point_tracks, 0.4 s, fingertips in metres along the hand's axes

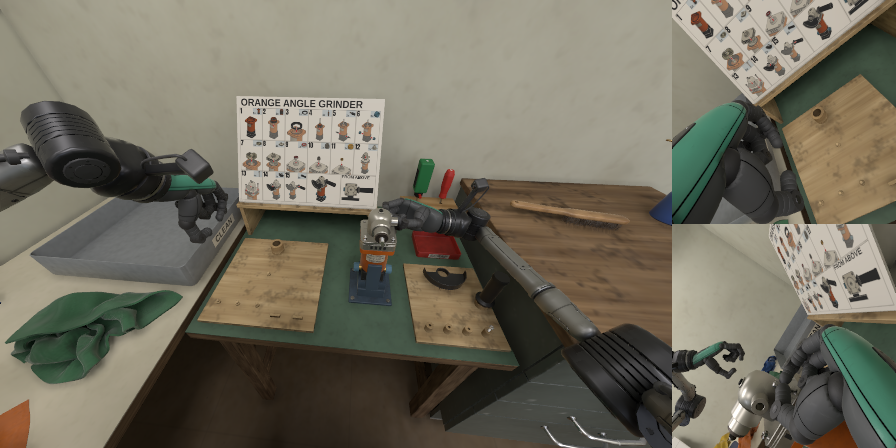R 114 -11 497, -80 28 -54, -59 -51 62, 0, tips 18 38 107, 19 53 108, 7 44 67, -10 41 60, -22 40 54. L -225 9 419, 0 77 64, -9 64 -76, 15, tips 17 -26 106, 17 -69 107, 6 -44 74, -10 -40 66, -21 -39 59. Base. Head 0 31. Camera 518, 0 -77 -64
0: (419.6, 205.1, 0.562)
1: (390.3, 220.2, 0.491)
2: (383.6, 215.6, 0.504)
3 thumb: (0.018, 0.038, 0.107)
4 index: (0.019, 0.053, 0.108)
5 middle: (0.007, 0.044, 0.067)
6 ring: (-0.010, 0.041, 0.060)
7 little: (-0.022, 0.040, 0.054)
10: (186.2, 168.2, 0.343)
11: (208.6, 234.6, 0.406)
12: (218.3, 222.0, 0.433)
13 thumb: (0.017, -0.026, 0.106)
14 index: (0.017, -0.069, 0.107)
15 middle: (0.006, -0.044, 0.074)
16 ring: (-0.010, -0.040, 0.066)
17 little: (-0.021, -0.039, 0.059)
base: (0.000, 0.000, 0.000)
head: (0.000, 0.549)

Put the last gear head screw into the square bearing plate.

0: (419.7, 205.1, 0.562)
1: (392.0, 221.2, 0.488)
2: (382.2, 214.6, 0.506)
3 thumb: (0.018, 0.029, 0.108)
4 index: (0.018, 0.063, 0.108)
5 middle: (0.007, 0.043, 0.071)
6 ring: (-0.010, 0.040, 0.062)
7 little: (-0.021, 0.039, 0.057)
10: (186.1, 168.2, 0.343)
11: (208.5, 234.7, 0.406)
12: (218.3, 221.9, 0.433)
13 thumb: (0.017, -0.025, 0.106)
